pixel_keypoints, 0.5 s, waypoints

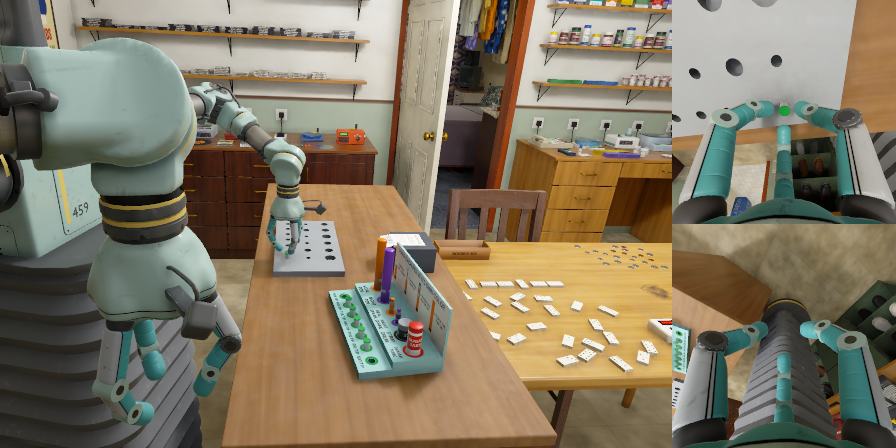R -149 141 406, -4 93 38, -99 2 -16, 43, tips 0 -29 147, 26 15 147, -25 15 146. L -133 62 1269, -4 93 38, 46 35 -82, 27, tips 0 22 146, 19 -11 146, -19 -11 147. Base. Camera 592, 4 -93 -37

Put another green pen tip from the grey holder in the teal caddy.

R317557499371733501291741498t500500500i500500500m500500500 L450482506453546509448538502t500496500i496502499m504502499 B500500500
